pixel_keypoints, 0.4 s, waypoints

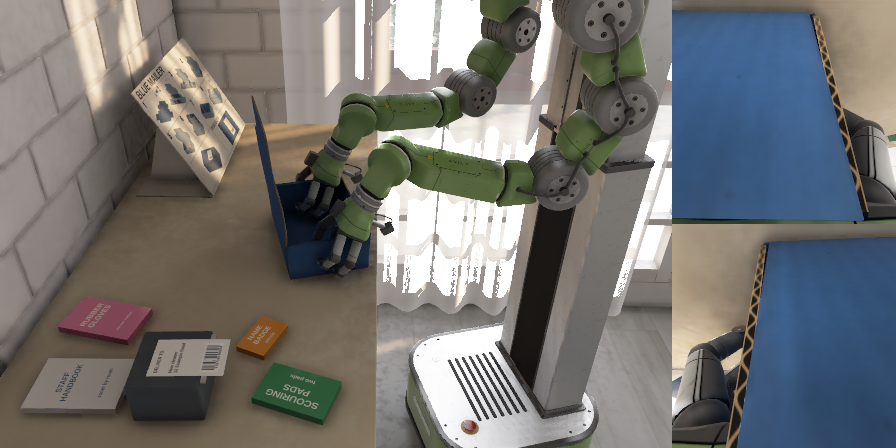R -78 -37 1408, -50 78 37, 23 53 -82, 20, tips 18 -18 131, 18 18 130, -18 18 131, -18 -18 130. L -26 76 1221, -53 77 36, 22 53 -82, 30, tips 18 23 129, 18 -23 129, -18 -16 128, -18 22 128. Base. Camera 754, -2 -84 -55

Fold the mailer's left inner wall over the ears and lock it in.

R493420509465476506467487510t500500500i500500501m500500500r500500500 L519487494488561504486552485t500489495i500515494m500516491r500480490 B500500500
